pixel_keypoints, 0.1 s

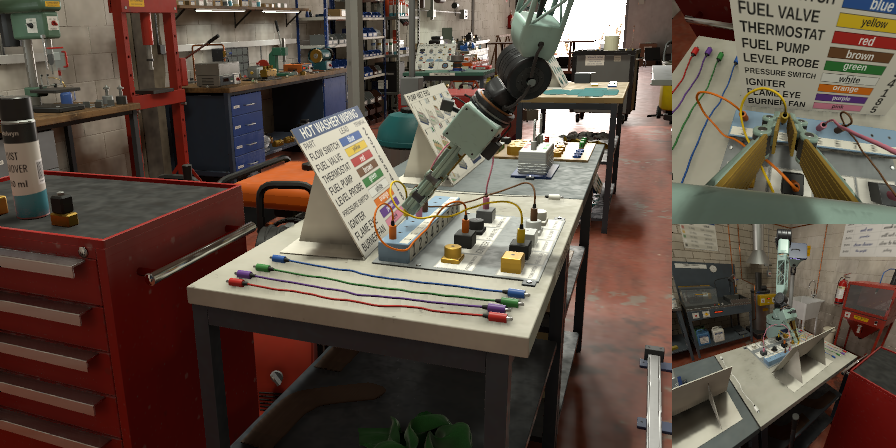R 167 -47 1404, -53 70 47, 41 -27 87, 14. Base. Camera 1315, -3 -96 -28

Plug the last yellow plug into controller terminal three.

R613402500576468505579464496 B500500500
